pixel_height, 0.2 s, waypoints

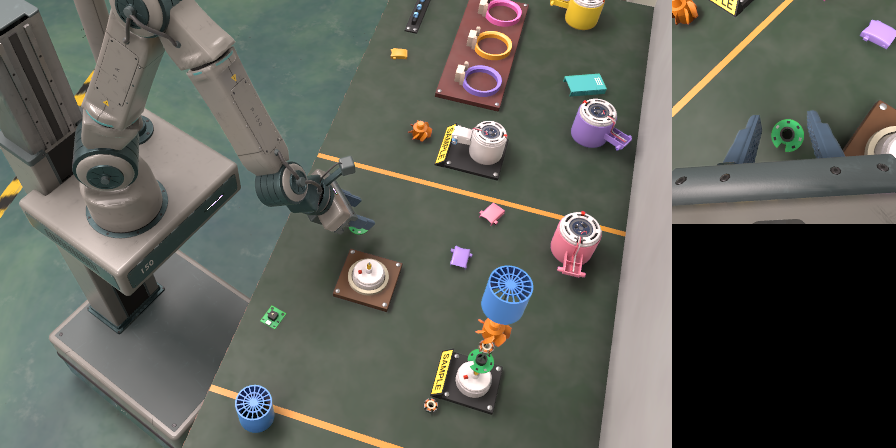R 47 1099 804, 61 74 28, 41 0 -91, 49. Base. Camera 1140, 0 82 58, 100 0 0

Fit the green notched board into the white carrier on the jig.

R360211040500500500500 B500500499
